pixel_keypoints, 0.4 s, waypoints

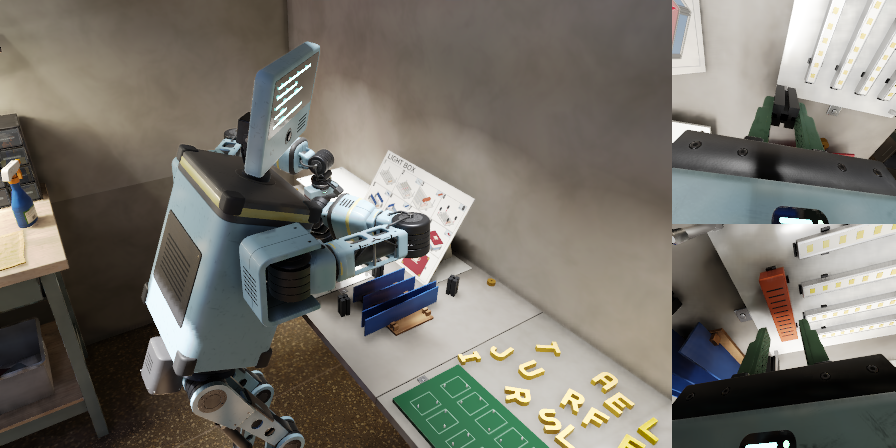R -10 125 1578, 22 76 61, -53 -44 73, 38. L -51 -27 1796, -1 86 51, -85 26 -45, 26. Base. Camera 1842, 1 -86 -51

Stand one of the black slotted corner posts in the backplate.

R487516500501566500491552500 L484454509482500512487497505 B500500500
